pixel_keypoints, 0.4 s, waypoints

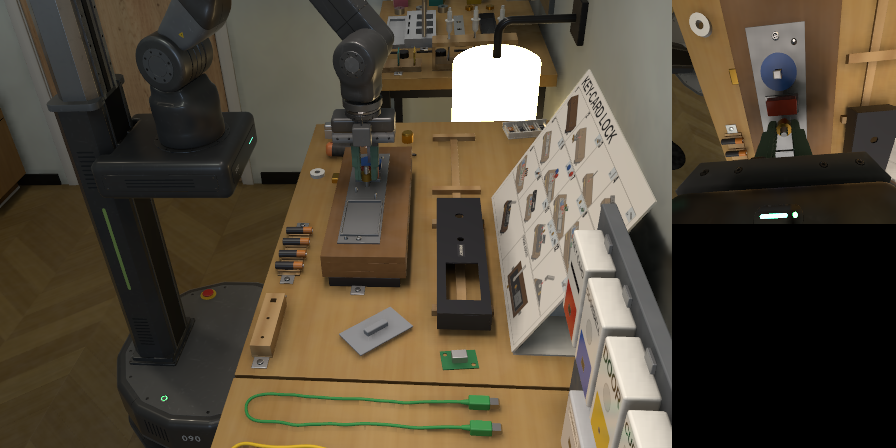R 57 -96 1244, 8 82 56, 99 1 -14, 19. Camera 721, -8 -82 -56

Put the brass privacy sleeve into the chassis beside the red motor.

R526342505522429504538429505
